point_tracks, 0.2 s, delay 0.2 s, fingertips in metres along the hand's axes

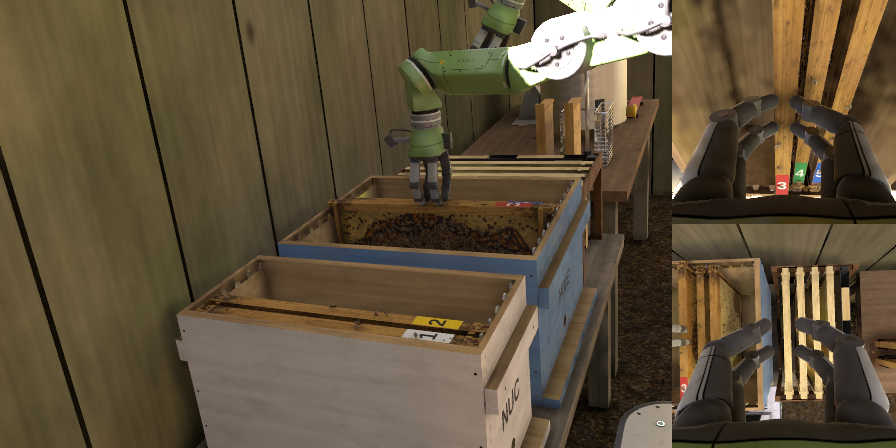R 331 -364 1586, -32 79 53, 46 -36 81, 25, tips 18 -21 147, 18 21 147, -18 21 147, -18 -21 147. L 198 -53 1400, 13 94 33, 45 -35 82, 11, tips 18 13 144, 18 -14 146, -18 -14 146, -18 16 146. Base. Camera 1276, -13 -93 -33
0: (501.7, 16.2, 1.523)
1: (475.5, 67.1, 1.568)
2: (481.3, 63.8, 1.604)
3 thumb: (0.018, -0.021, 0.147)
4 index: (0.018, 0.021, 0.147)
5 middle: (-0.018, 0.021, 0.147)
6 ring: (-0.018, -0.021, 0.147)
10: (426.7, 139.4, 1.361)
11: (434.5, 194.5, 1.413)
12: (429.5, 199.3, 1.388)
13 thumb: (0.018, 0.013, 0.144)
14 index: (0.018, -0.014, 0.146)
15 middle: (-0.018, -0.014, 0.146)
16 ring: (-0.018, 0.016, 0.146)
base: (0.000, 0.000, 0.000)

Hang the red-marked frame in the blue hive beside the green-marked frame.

0: (502.2, 15.9, 1.522)
1: (476.0, 66.8, 1.567)
2: (481.7, 63.5, 1.603)
10: (428.3, 151.0, 1.367)
11: (434.8, 206.1, 1.415)
12: (431.5, 209.4, 1.399)
13 thumb: (0.018, -0.009, 0.132)
14 index: (0.018, 0.021, 0.123)
15 middle: (-0.018, 0.021, 0.123)
16 ring: (-0.018, -0.021, 0.123)
